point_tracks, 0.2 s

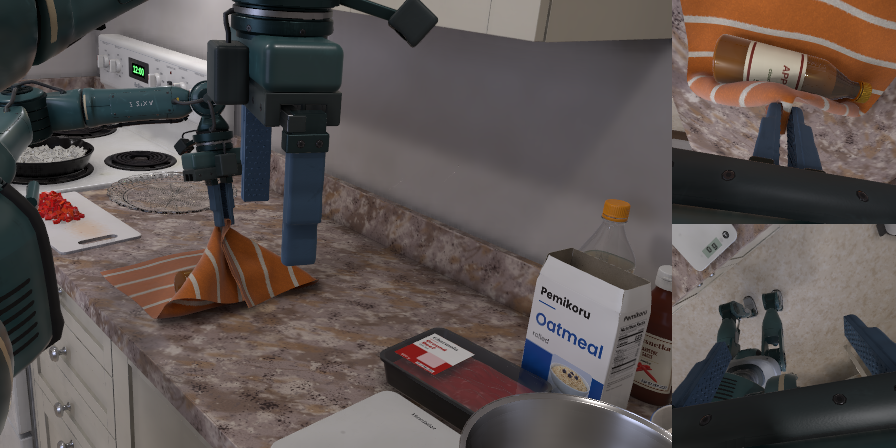R -42 -8 489, -7 93 35, 32 36 -88, 110. L -197 -9 1248, 11 98 14, 79 -17 59, 9. Base. Camera 1499, 7 -93 -35
0: (281.2, 32.0, 0.447)
1: (253.2, 182.0, 0.546)
2: (300.1, 247.3, 0.432)
10: (214.1, 149.7, 1.232)
11: (230.2, 216.5, 1.257)
12: (215.9, 219.2, 1.240)
base: (0.000, 0.000, 0.000)

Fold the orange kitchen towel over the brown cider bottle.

0: (281.1, 32.1, 0.447)
1: (253.2, 182.1, 0.546)
2: (300.1, 247.3, 0.432)
10: (202.2, 162.2, 1.274)
11: (220.0, 226.7, 1.290)
12: (207.5, 229.2, 1.275)
